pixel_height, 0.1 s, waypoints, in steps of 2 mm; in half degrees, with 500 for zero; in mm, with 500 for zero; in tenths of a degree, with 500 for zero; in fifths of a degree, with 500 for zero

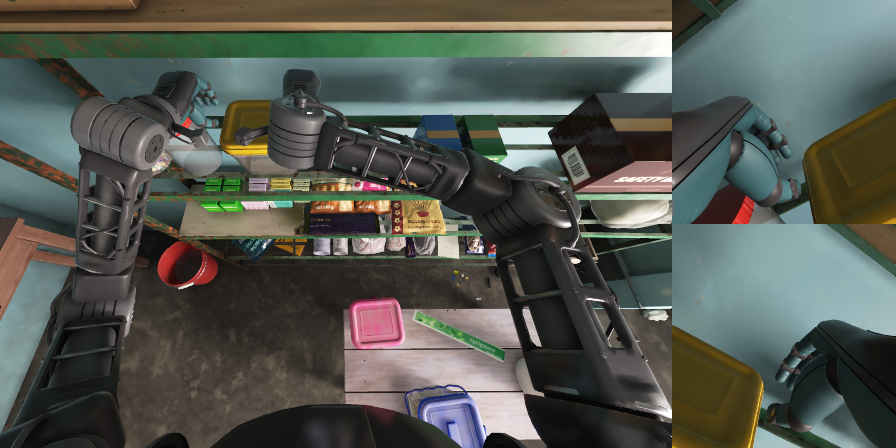R -78 361 405, -6 89 46, 3 -46 89, 26, tips 15 26 124, 21 68 125, 4 67 126, -12 68 122. L -267 363 402, 4 89 46, 4 45 -89, 26, tips 15 -27 125, 21 -67 126, 4 -68 125, -13 -68 122. Base. Head 0 69. Camera 1652, 0 93 36, 100 0 0

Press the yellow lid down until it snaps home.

R292107645501499500499t500501500i500500500m500500500r500500500 L220108644499499500499t500500500i500501500m500501500r500501500 B500500500 E504500
